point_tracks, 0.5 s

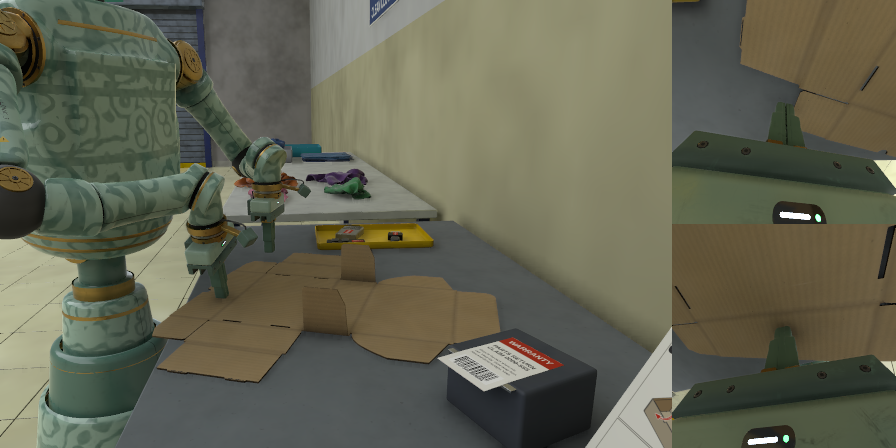R -216 127 947, 7 88 47, -21 47 -85, 0. L -156 53 1175, 0 97 24, -18 24 -96, 0. Base. Camera 353, 0 -97 -23
0: (208.7, 235.0, 0.890)
1: (222.7, 287.1, 0.955)
2: (218.4, 293.3, 0.938)
10: (266.7, 195.4, 1.146)
11: (267.3, 247.0, 1.165)
12: (269.9, 244.6, 1.185)
base: (0.000, 0.000, 0.000)

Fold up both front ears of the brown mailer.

0: (208.8, 239.1, 0.891)
1: (222.8, 290.9, 0.956)
2: (218.5, 297.2, 0.939)
10: (270.2, 201.3, 1.152)
11: (270.2, 253.0, 1.167)
12: (273.6, 250.0, 1.191)
